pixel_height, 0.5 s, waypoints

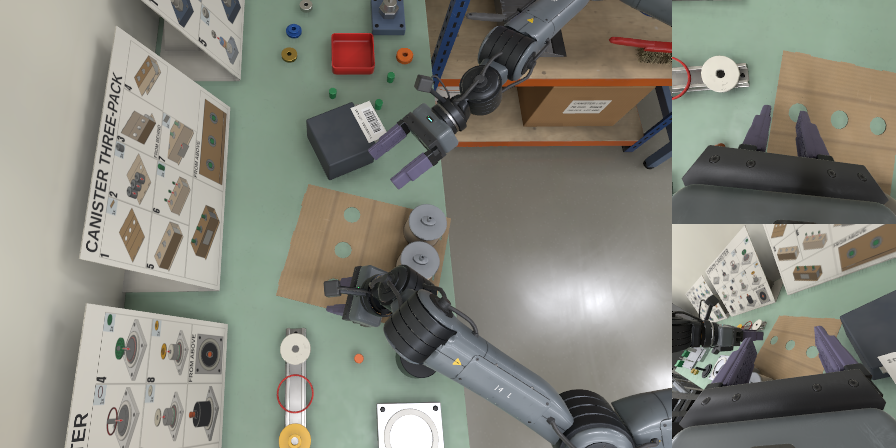R 114 791 384, -77 37 -53, -37 41 83, 82. L 27 894 158, -47 87 12, 25 0 97, 37. Base. Camera 954, 2 95 32, 100 -3 0

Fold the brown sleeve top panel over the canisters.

R373155168484528492510 L338297060500500500500 B500500500
